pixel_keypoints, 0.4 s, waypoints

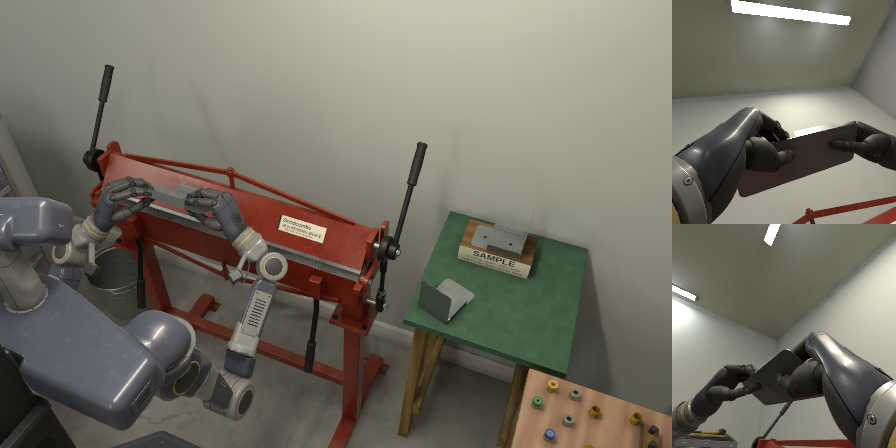R -333 -46 1330, -93 -27 24, 10 -84 -54, 0, tips 16 41 123, 20 51 126, 5 49 124, -12 45 120, -27 49 109. L -426 -67 1350, 91 -31 27, 3 70 72, 2, tips 16 -38 125, 22 -57 125, 3 -54 125, -12 -52 121, -26 -51 108. Base. Camera 1945, 0 -72 -69

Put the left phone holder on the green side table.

R399485497351469497350459494t502528486i499480490m500495497r501497499l500500500 L259480509314460508306440489t499517499i499488500m500487501r500485500l499484501 B500500500
